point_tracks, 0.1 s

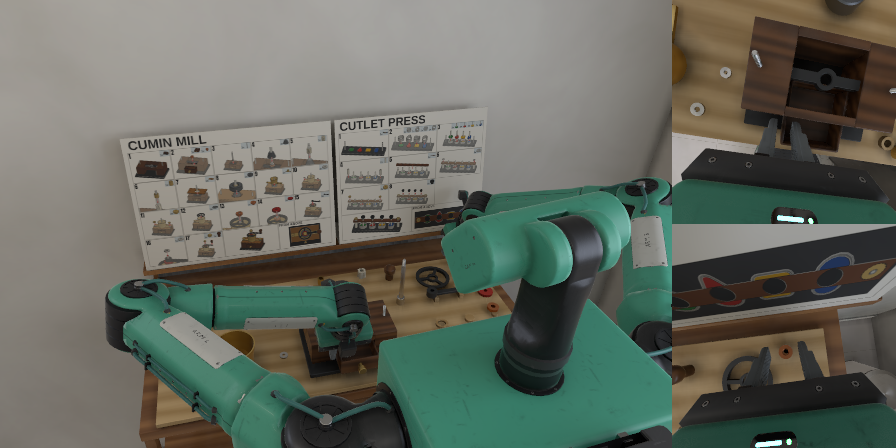R 334 73 1467, -12 53 84, 96 -15 23, 40. L 7 283 1135, -8 61 79, 97 -12 20, 20. Camera 932, 0 -84 -55
0: (466.2, 226.6, 1.367)
1: (442.4, 250.4, 1.460)
2: (461.7, 247.0, 1.474)
10: (343.7, 326.6, 1.040)
11: (347.2, 349.6, 1.139)
12: (329.5, 352.8, 1.130)

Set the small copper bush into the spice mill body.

0: (466.3, 226.6, 1.366)
1: (442.5, 250.4, 1.460)
2: (461.8, 247.0, 1.474)
10: (349.1, 326.0, 1.019)
11: (352.2, 349.6, 1.117)
12: (334.2, 352.9, 1.109)
